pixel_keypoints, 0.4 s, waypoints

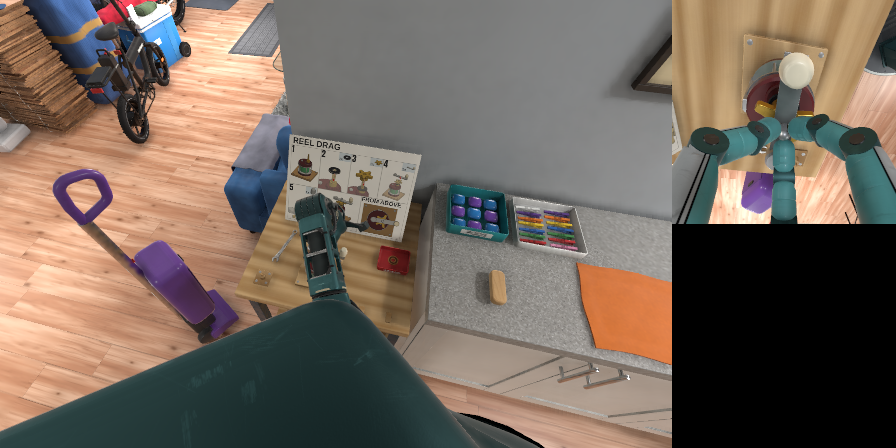R -34 67 864, -11 60 80, -55 63 -55, 9, tips 0 -12 153, 11 7 152, -11 6 152. Base. Head 66 54. Camera 898, 0 -59 -81

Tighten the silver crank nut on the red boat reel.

R490496500490533495483535506t500506498i494496498m506497498 E497500
